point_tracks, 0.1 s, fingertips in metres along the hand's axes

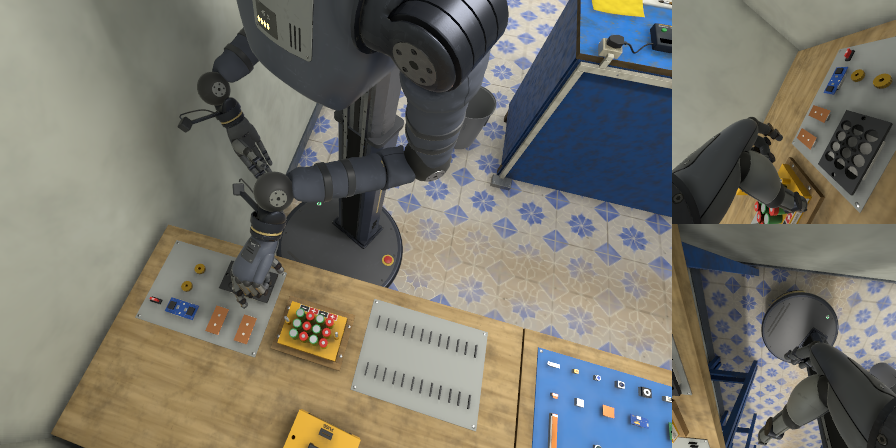R -193 -135 929, 62 79 3, -20 13 97, 96, tips 15 -12 123, 21 106 124, 4 106 125, -13 107 122, -28 104 102. L -156 130 757, 17 65 74, 65 -64 41, 60, tips 14 4 124, 15 -98 125, 6 -44 74, -10 -40 66, -22 -39 59. Base. Camera 847, -1 -44 -90
0: (231.4, 133.8, 0.926)
1: (260.5, 164.2, 0.873)
2: (260.5, 176.3, 0.986)
3 thumb: (0.015, -0.012, 0.123)
4 index: (0.021, 0.106, 0.124)
5 middle: (0.004, 0.106, 0.125)
6 ring: (-0.013, 0.107, 0.122)
7 little: (-0.028, 0.104, 0.102)
10: (239.7, 250.9, 0.668)
11: (274.4, 271.2, 0.774)
12: (246.5, 298.5, 0.741)
13 thumb: (0.014, 0.004, 0.124)
14 index: (0.015, -0.098, 0.125)
15 middle: (0.006, -0.044, 0.074)
16 ring: (-0.010, -0.040, 0.066)
17 little: (-0.022, -0.039, 0.059)
base: (0.000, 0.000, 0.000)

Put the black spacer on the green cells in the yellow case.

0: (231.3, 133.9, 0.926)
1: (260.3, 164.3, 0.873)
2: (260.4, 176.3, 0.986)
10: (228.2, 250.7, 0.687)
11: (257.4, 261.6, 0.805)
12: (236.5, 292.2, 0.770)
13 thumb: (0.015, 0.004, 0.125)
14 index: (0.015, -0.099, 0.126)
17 little: (-0.021, -0.039, 0.059)
